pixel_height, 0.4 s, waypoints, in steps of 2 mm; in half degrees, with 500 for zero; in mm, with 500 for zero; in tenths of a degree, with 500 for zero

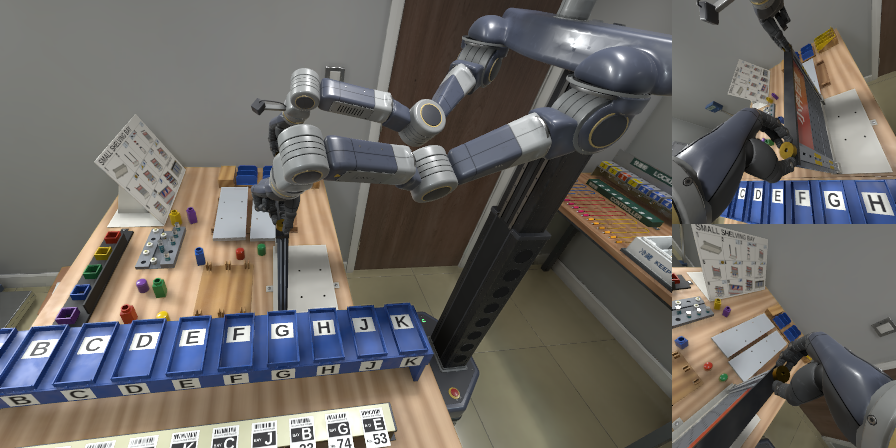R -116 422 847, 0 100 0, -50 0 87, 20, tips 14 29 124, 24 64 125, 6 65 125, -10 43 56, -22 42 51. L -69 420 534, 0 100 -1, 49 0 -87, 20, tips 15 -28 124, 24 -63 125, 6 -63 125, -10 -43 56, -22 -42 51. Base. Camera 1610, 6 61 79, 100 -10 0

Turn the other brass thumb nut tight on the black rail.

R279153595500542500485t502514496i499494498m500491497r500500500l501499501 L282222595500541500485t501488497i498507498m500504499r500501501l501501501 B500500500
